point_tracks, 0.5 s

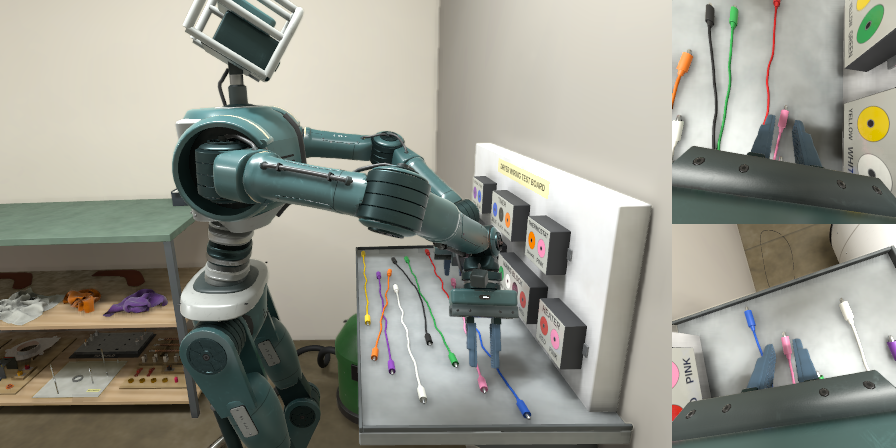R 257 237 770, -5 97 -24, -99 -1 13, 25. L 307 120 1151, 11 67 74, 99 0 -15, 25. Base. Camera 507, -4 -96 -29
0: (480.9, 289.7, 0.799)
1: (496.6, 360.0, 0.767)
2: (469.6, 358.6, 0.773)
10: (457.3, 239.7, 1.063)
11: (462.2, 269.3, 1.148)
12: (444.2, 269.0, 1.155)
base: (0.000, 0.000, 0.000)

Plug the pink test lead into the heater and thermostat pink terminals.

0: (478.1, 306.4, 0.808)
1: (494.4, 376.5, 0.775)
2: (467.6, 375.1, 0.781)
10: (456.1, 251.3, 1.078)
11: (461.9, 279.8, 1.162)
12: (444.2, 279.3, 1.171)
